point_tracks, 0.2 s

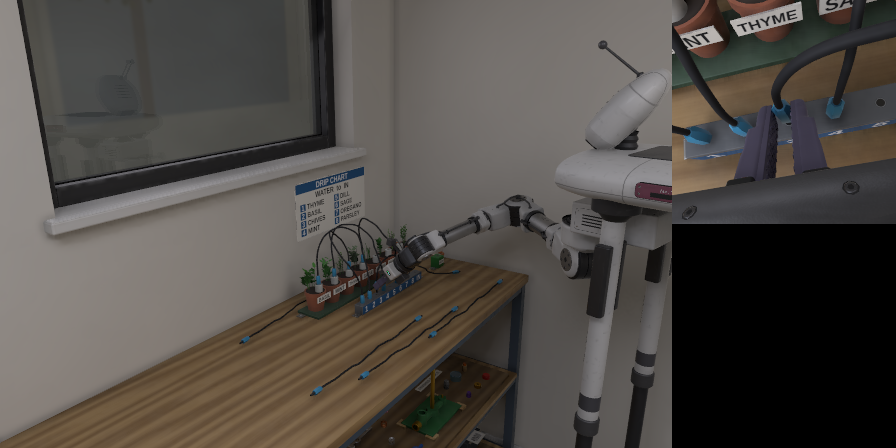R 144 202 1870, -53 57 62, 62 -23 75, 13. Base. Camera 1660, -3 -96 -28
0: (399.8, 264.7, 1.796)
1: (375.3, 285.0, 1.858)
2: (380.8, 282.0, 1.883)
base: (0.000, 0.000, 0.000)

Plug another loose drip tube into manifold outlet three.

0: (399.7, 268.2, 1.797)
1: (376.3, 287.6, 1.865)
2: (379.6, 285.7, 1.880)
